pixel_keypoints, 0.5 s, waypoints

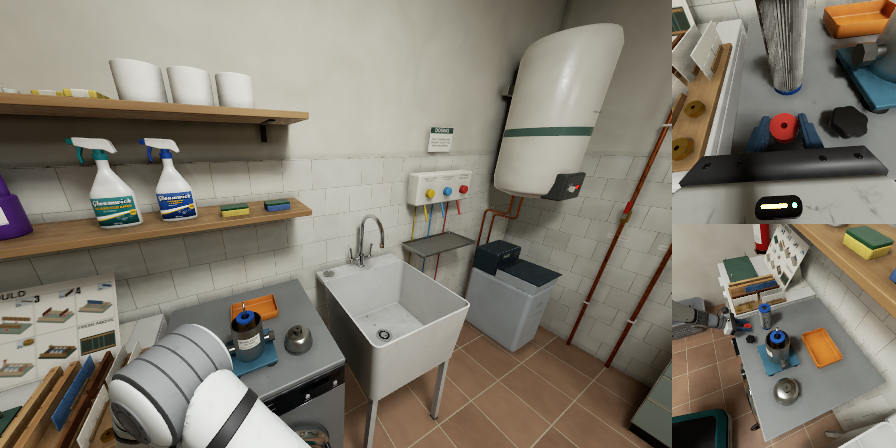R -460 511 642, -33 27 90, 92 -13 37, 40. Camera 721, 0 -94 -33

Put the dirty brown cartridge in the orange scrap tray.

R322798480322773479354756487
